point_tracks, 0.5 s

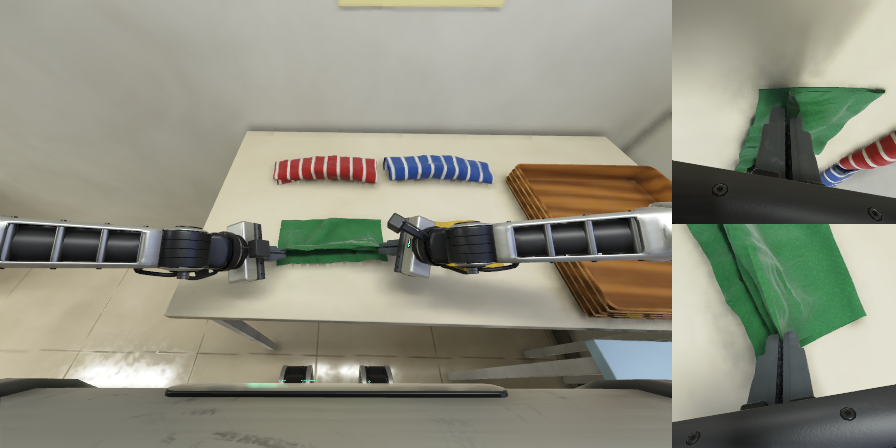R 115 57 526, -42 13 90, 22 -95 24, 2. L -133 70 521, 45 15 88, -15 -96 25, 2. Base. Head 0 54. Camera 494, 0 -58 -81
0: (423.4, 245.5, 0.418)
1: (383.1, 251.9, 0.524)
2: (384.7, 242.8, 0.529)
10: (234.7, 250.9, 0.415)
11: (277.6, 248.6, 0.524)
12: (278.4, 257.9, 0.519)
base: (0.000, 0.000, 0.000)
head: (0.002, 0.950)

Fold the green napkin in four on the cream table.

0: (423.7, 244.7, 0.420)
1: (382.9, 255.3, 0.523)
2: (386.0, 238.1, 0.533)
10: (234.1, 251.0, 0.417)
11: (276.6, 245.6, 0.527)
12: (278.1, 261.1, 0.518)
